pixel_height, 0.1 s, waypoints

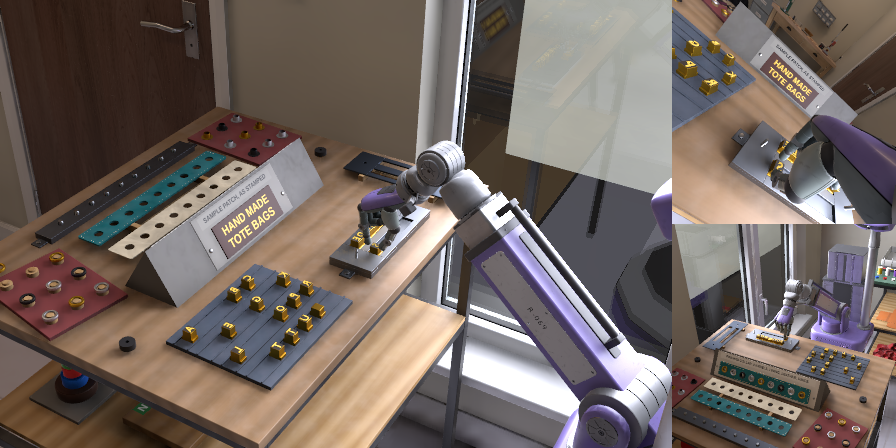R 86 977 1416, 0 100 2, -85 -1 53, 0, tips 15 34 122, 15 66 122, 7 32 70, -8 29 66, -17 31 57. Base. Camera 1021, 1 55 83, 100 -1 0

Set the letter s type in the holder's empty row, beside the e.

R369234065499499499504t500496500i500502500m500500503r500500503l500500502 B500500500
